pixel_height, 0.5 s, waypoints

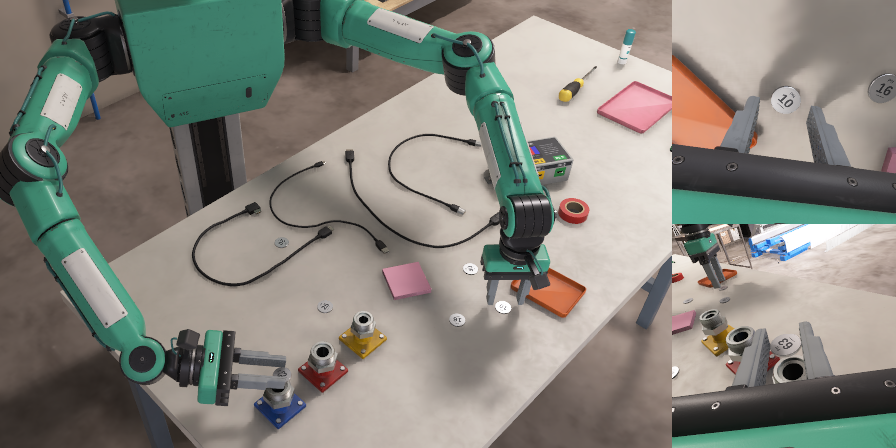R -95 965 670, 99 17 2, 2 1 -100, 29. L 317 1038 887, -1 100 0, -100 -1 -2, 46. Base. Camera 1065, 0 69 72, 100 0 0

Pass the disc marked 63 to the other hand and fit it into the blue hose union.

R272379080500500500496 L505296027 B500500500
